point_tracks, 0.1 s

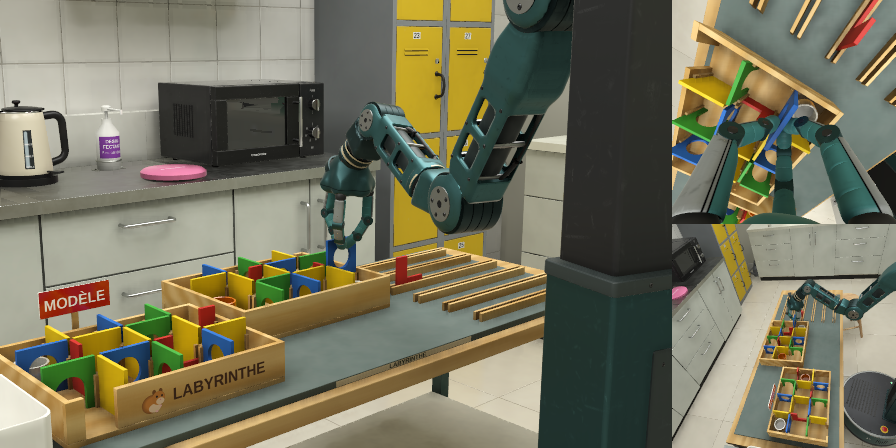R 13 31 1595, -8 96 28, 67 26 -69, 2, tips 0 -14 153, 6 3 151, -6 3 152. Base. Camera 486, 0 -98 -20
0: (347.5, 176.0, 1.561)
1: (338.3, 238.1, 1.603)
2: (346.3, 241.3, 1.588)
3: (0.000, -0.014, 0.153)
4: (0.006, 0.003, 0.151)
5: (-0.006, 0.003, 0.152)
base: (0.000, 0.000, 0.000)

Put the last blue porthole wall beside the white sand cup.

0: (348.0, 186.2, 1.565)
1: (338.2, 247.6, 1.608)
2: (347.2, 251.3, 1.591)
3: (0.000, 0.003, 0.144)
4: (-0.012, -0.007, 0.139)
5: (0.013, -0.007, 0.138)
